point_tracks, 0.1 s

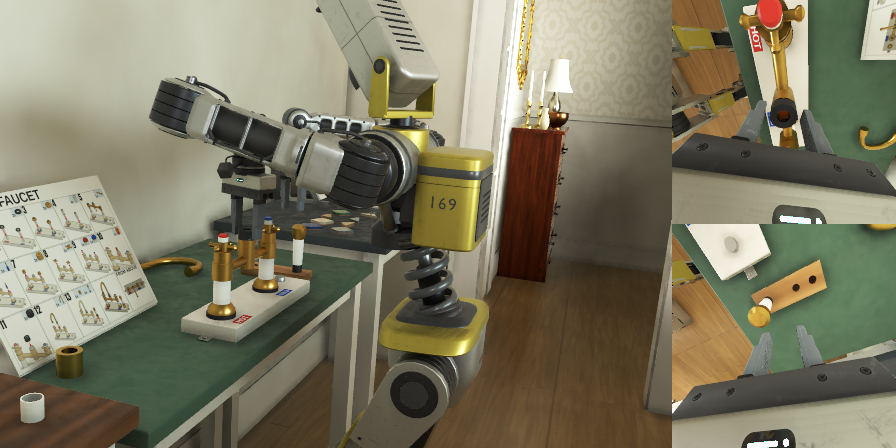R -108 -48 1778, -6 98 21, -85 -16 50, 35. L -182 14 1460, -6 98 20, -77 -18 61, 48. Base. Camera 502, 6 -98 -20
0: (294.0, 155.9, 1.753)
1: (300.9, 205.5, 1.764)
2: (282.7, 202.3, 1.792)
10: (248.2, 171.6, 1.436)
11: (234.5, 226.8, 1.481)
12: (257.7, 232.9, 1.439)
base: (0.000, 0.000, 0.000)

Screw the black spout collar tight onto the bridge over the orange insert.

10: (248.2, 171.6, 1.436)
11: (235.2, 227.0, 1.480)
12: (257.1, 232.7, 1.440)
